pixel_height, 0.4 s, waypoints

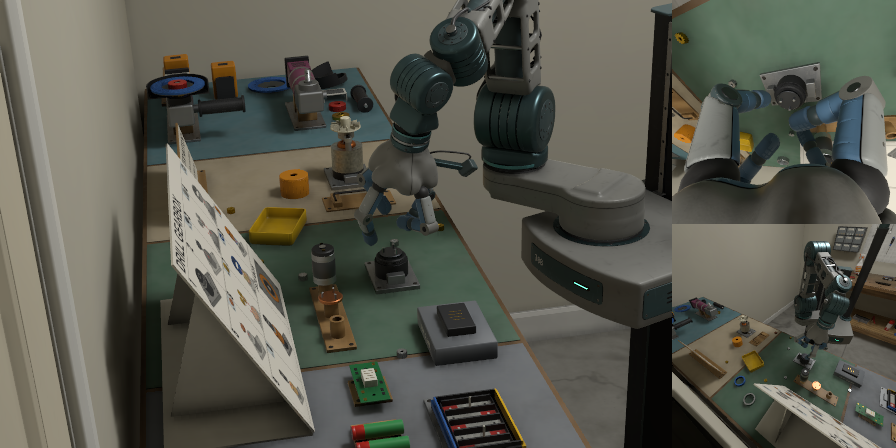R 44 749 1621, -20 96 19, -77 -3 -64, 58, tips 0 -36 157, 21 0 125, 0 40 158, -21 0 124. Base. Camera 838, -2 41 91, 100 6 0

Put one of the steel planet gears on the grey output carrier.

R388217105479492477499t500500500i500500500m500500500r500500500
